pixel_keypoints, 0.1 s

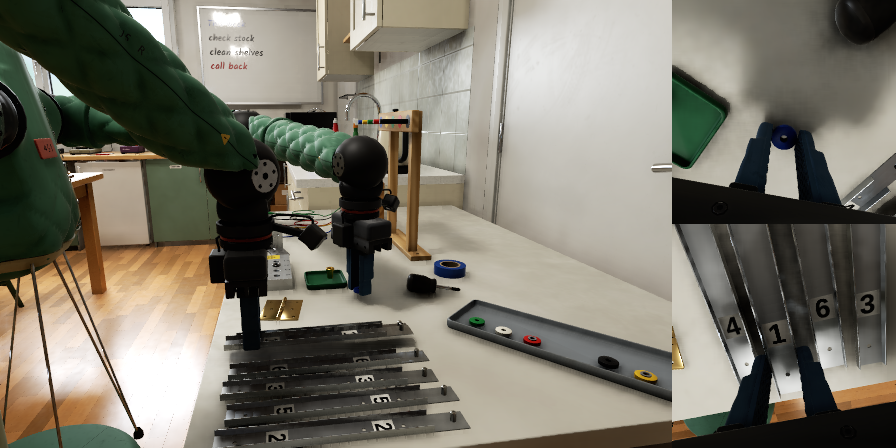R -109 143 548, 1 97 23, 15 23 -96, 24. L 41 105 724, 1 97 23, 54 19 -82, 21. Camera 294, -1 -97 -23

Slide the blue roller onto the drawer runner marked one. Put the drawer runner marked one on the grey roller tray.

R408498533412623510413632555 L523461494529569497517560492
